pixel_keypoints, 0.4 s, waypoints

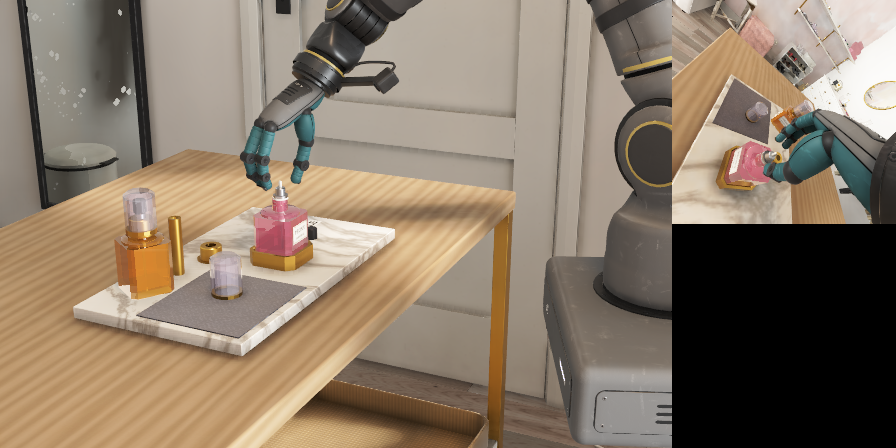R -66 -56 1227, -8 94 34, -80 14 -58, 32, tips 13 17 105, 20 62 106, 6 62 105. Camera 1298, -2 -94 -33

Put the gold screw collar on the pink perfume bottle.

R384287507405427510367441504t500497500i500502500m500502500
